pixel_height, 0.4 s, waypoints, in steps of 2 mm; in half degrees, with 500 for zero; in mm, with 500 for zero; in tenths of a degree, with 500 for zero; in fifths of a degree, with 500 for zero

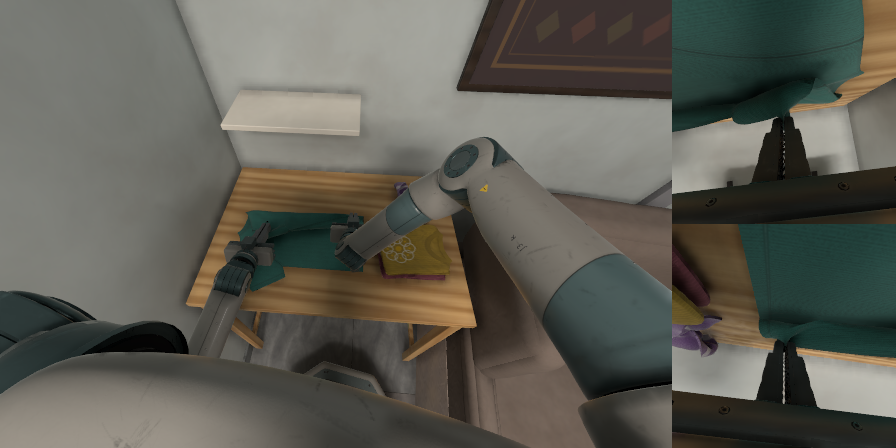R 61 712 538, 8 54 84, -100 1 9, 4. L -232 698 483, 7 42 91, -100 0 8, 3. Base. Head 14 54. Camera 762, 0 81 58, 100 0 0

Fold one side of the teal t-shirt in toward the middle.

R353213030496499501499 L265218043500500500499 B500500500 E501500
